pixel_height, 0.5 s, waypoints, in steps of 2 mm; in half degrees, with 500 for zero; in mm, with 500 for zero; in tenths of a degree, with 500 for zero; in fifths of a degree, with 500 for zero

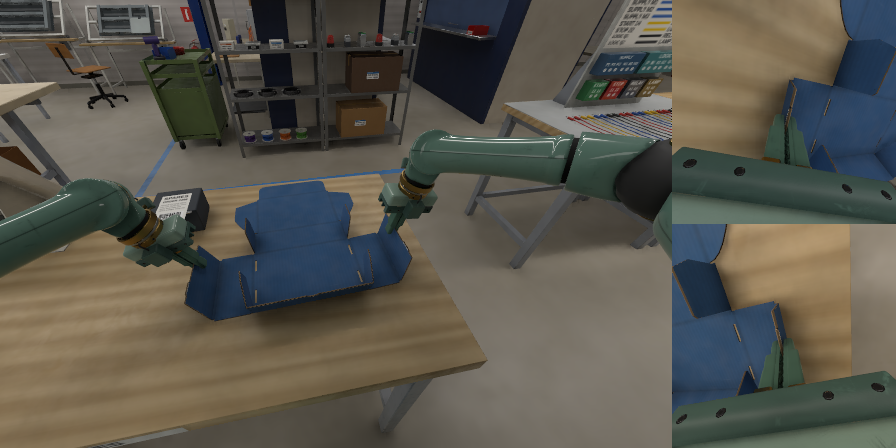R 137 425 453, -20 98 6, 96 18 22, 2. L -300 438 353, 34 92 18, 91 -37 21, 2. Base. Head -11 42. Camera 1346, 0 67 74, 100 0 0

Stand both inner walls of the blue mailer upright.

R378218478508499464498 L208248473491501540498 B500500499 E500500
